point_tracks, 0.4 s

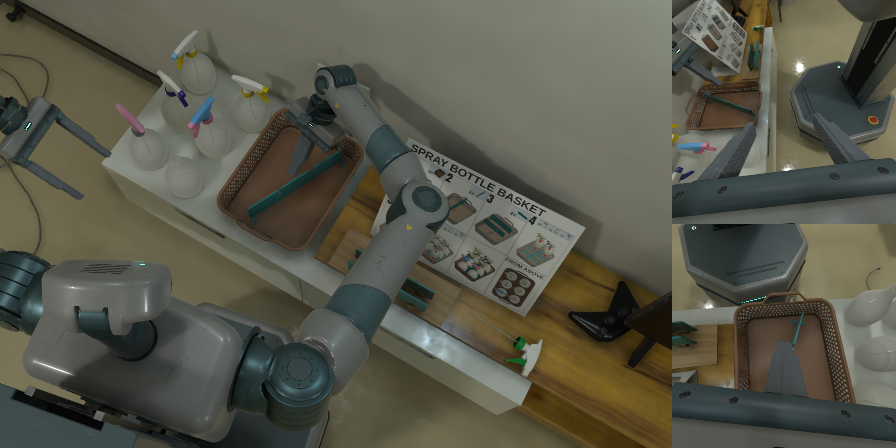R -97 -127 1673, -37 64 67, -71 -66 24, 0. L -494 -103 1453, 64 53 56, -43 84 -32, 92. Base. Camera 1687, 1 -34 -94
0: (311.2, 130.5, 1.592)
1: (296.3, 170.9, 1.670)
2: (290.2, 165.4, 1.675)
10: (37.5, 136.2, 1.386)
11: (74.0, 195.1, 1.435)
12: (104.0, 149.5, 1.470)
base: (0.000, 0.000, 0.000)

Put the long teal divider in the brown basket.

0: (312.5, 131.9, 1.607)
1: (300.9, 175.2, 1.682)
2: (287.4, 161.9, 1.694)
10: (44.6, 131.7, 1.392)
11: (80.8, 189.7, 1.443)
12: (109.5, 146.1, 1.477)
